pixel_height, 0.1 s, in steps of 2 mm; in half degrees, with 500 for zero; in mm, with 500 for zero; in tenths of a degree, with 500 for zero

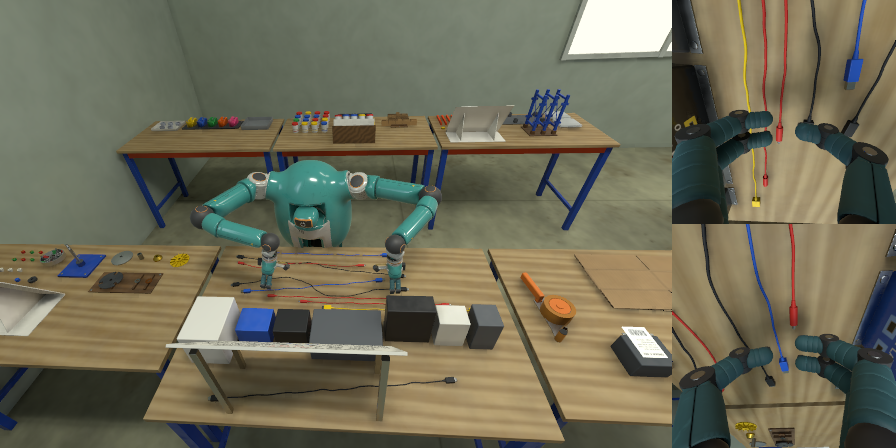R -331 1026 896, -21 98 2, -7 1 -100, 21, tips 0 -20 129, 12 19 131, -12 19 131. L 195 1028 854, 5 100 -1, 4 0 100, 22, tips 0 20 130, 12 -19 131, -12 -19 131. Base. Camera 1966, -3 63 78, 100 4 0

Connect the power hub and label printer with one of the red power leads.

R274283469500500500501t500500500i500500500m500500500 L402287468500500500501t500500500i500500500m500500500 B500500500
